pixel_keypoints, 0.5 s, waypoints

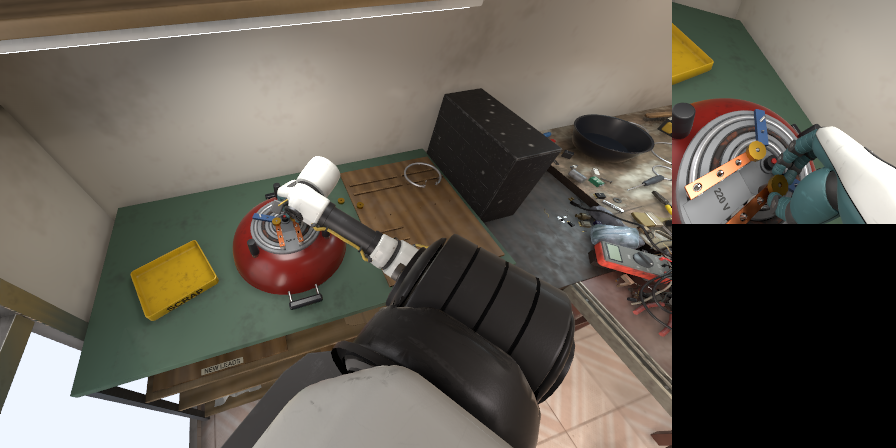R -116 -24 776, 1 62 78, -70 -55 45, 16, tips 16 31 124, 24 63 125, 6 61 125, -10 41 57, -21 40 52. Base. Head -51 51. Camera 732, 0 -63 -78

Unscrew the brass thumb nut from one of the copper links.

R452439500462485511454487488t501516495i499491497m500495498r500502499l500501500 B500500500
